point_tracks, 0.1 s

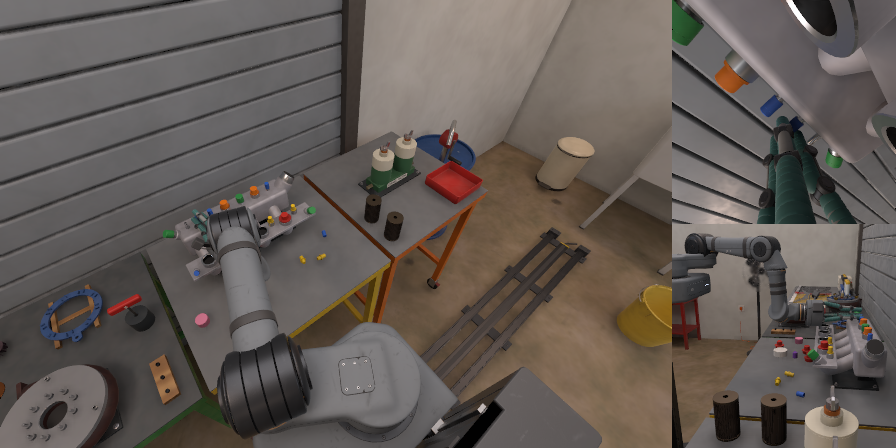R -434 -23 939, -72 -51 47, 3 66 75, 16. Base. Camera 1709, 0 -65 -76
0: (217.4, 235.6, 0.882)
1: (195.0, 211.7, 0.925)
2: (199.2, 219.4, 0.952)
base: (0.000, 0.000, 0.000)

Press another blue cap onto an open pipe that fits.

0: (217.3, 235.5, 0.883)
1: (195.8, 213.4, 0.932)
2: (198.2, 217.7, 0.947)
